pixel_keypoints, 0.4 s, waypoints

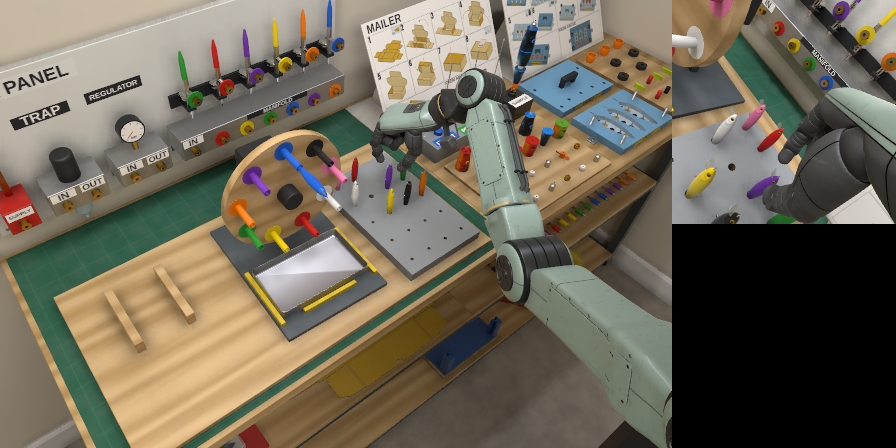R 119 -137 1221, -11 62 78, -88 -42 21, 16, tips 20 31 149, 20 81 150, 8 52 90, -13 48 79. Base. Camera 1732, 3 -67 -74

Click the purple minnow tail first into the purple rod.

R563343511560411509548404509t500500500i500500500m500500500r500500500 B500500500
